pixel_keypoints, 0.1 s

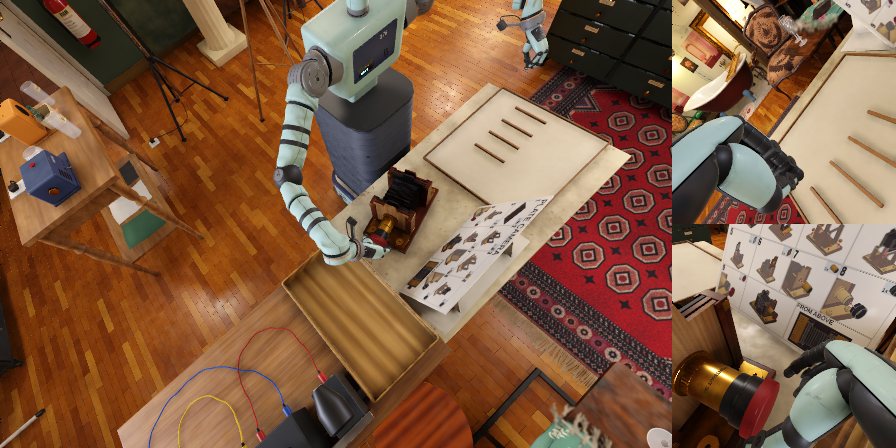R 135 60 968, 25 -24 94, 88 46 -11, 47, tips 12 -1 104, 12 80 105, 5 37 64. L 625 -511 973, 21 40 89, -50 -74 45, 0, tips 12 -36 99, 18 -37 104, 5 -38 103. Base. Camera 1037, -20 -40 -89

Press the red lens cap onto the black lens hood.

R531549454526520460548538459t500500500i499500500m500500500 L705210500t501492495i500504499m498505497 B500500500
